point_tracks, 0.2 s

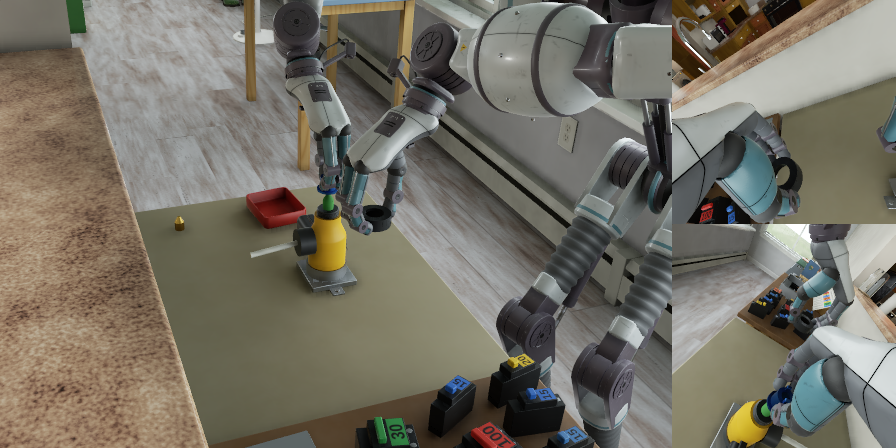R -13 -84 1359, -1 89 45, 32 43 -84, 18, tips 22 38 153, 34 76 155, 9 77 154. L 55 -17 1195, -2 87 50, 74 -32 59, 42, tips 21 -24 153, 30 -87 154, 6 -86 155. Base. Camera 813, 3 -87 -50
0: (328.2, 107.4, 1.306)
1: (324.0, 170.1, 1.376)
2: (331.0, 178.5, 1.343)
3: (0.022, 0.038, 0.153)
4: (0.034, 0.076, 0.155)
5: (0.009, 0.077, 0.154)
10: (375.4, 139.2, 1.135)
11: (385.7, 205.8, 1.213)
12: (356.8, 218.5, 1.177)
13: (0.021, -0.024, 0.153)
14: (0.030, -0.087, 0.154)
15: (0.006, -0.086, 0.155)
base: (0.000, 0.000, 0.000)

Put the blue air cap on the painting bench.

0: (317.8, 98.9, 1.307)
1: (315.7, 163.5, 1.371)
2: (319.8, 168.5, 1.352)
3: (0.022, 0.044, 0.151)
4: (0.033, 0.072, 0.154)
5: (0.009, 0.073, 0.153)
10: (375.3, 139.0, 1.135)
11: (382.2, 207.1, 1.209)
12: (360.3, 216.7, 1.181)
13: (0.022, -0.047, 0.148)
14: (0.029, -0.071, 0.150)
15: (0.006, -0.076, 0.151)
